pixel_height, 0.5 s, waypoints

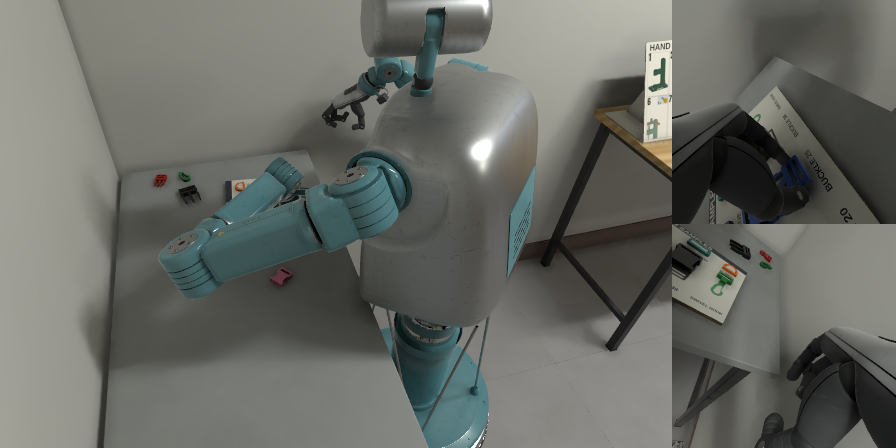R 39 748 1218, 0 100 0, -98 0 18, 26, tips 16 18 107, 16 75 107, 6 44 74. L -99 821 931, 0 100 0, 16 0 -99, 15, tips 15 -27 124, 15 -69 125, 7 -45 63. Base. Camera 852, 1 67 74, 100 -2 0

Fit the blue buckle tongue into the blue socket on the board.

R343129104500500500499t500501500i500500500m500500500 L288217024500502500485t501484496i502517496m500500500 B500500500
